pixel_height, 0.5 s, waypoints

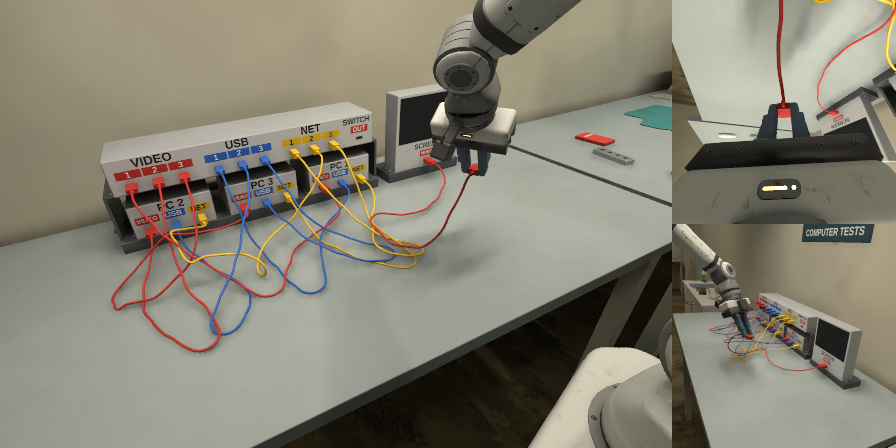R 225 258 583, 31 84 44, -82 0 57, 18. Camera 412, -2 53 85, 100 5 0

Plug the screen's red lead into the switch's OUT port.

R422152158502431500482
